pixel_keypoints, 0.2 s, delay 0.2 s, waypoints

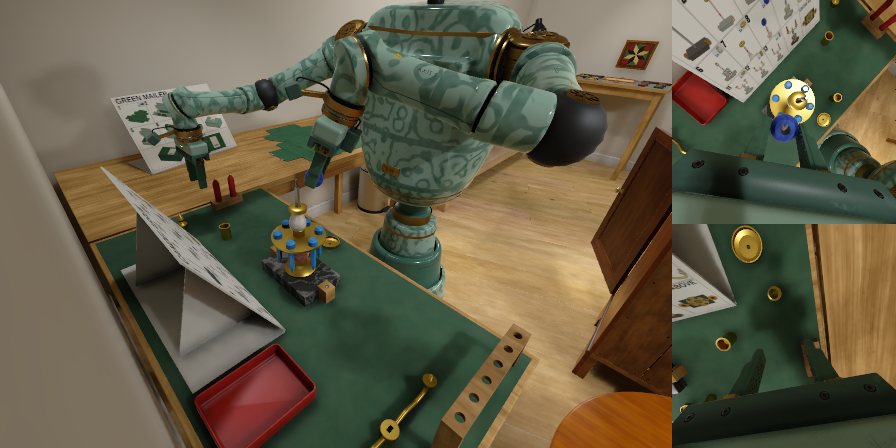R -398 -126 932, -4 84 54, -69 -42 60, 54. L -38 -90 609, -36 73 58, 28 -51 81, 35. Base. Camera 546, 3 -84 -54

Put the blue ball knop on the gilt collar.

R354373501368440500357427500 L496337516478417507470431521 B500500500
